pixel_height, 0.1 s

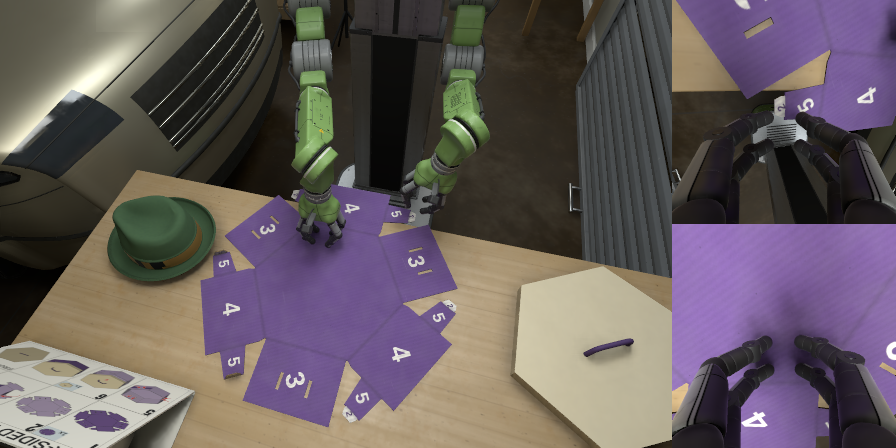R -86 848 527, -3 99 -10, -96 0 27, 24, tips 19 -20 146, 18 20 147, -18 20 147, -18 -20 146. L 154 820 602, -26 96 7, -93 -26 26, 24, tips 18 20 147, 18 -20 147, -18 -20 147, -18 20 147. Base. Camera 868, -5 83 55, 100 6 0

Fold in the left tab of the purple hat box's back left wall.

R321236015500500500501t500500500i500500500m500499500r500499501 L415207022501501500499t500500500i500500500m500499500r500500500 B500500500
